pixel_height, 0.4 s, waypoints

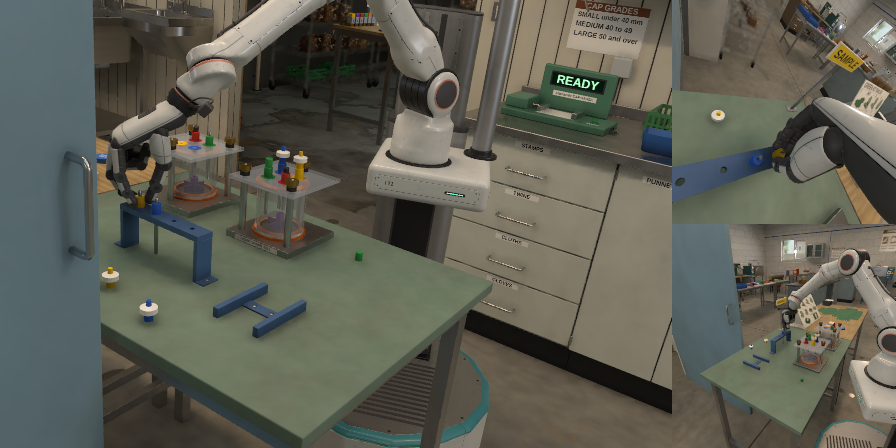R -342 490 1272, 0 100 1, -97 0 -23, 10, tips 21 48 177, 34 80 179, 9 79 178, -14 57 94, -30 55 84. Base. Camera 611, 4 37 93, 99 -11 0

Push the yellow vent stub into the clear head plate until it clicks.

R139194122500500500490t501513496i499492497m499495498r500500493l501501493 B500500500
